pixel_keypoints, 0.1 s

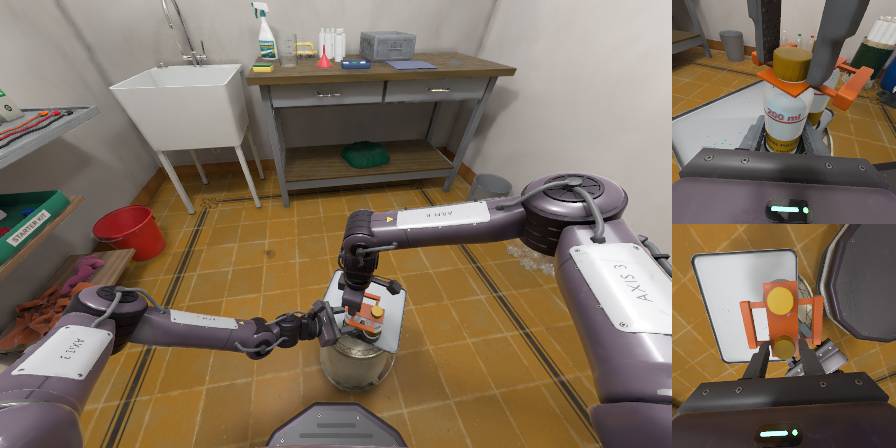R 52 222 626, 0 72 69, -31 66 -68, 42. L 51 290 689, 86 6 50, 35 65 -67, 49. Base. Camera 1149, 0 -72 -70

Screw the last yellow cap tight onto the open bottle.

R520582499519607490515628509 L481648500519653505512625496
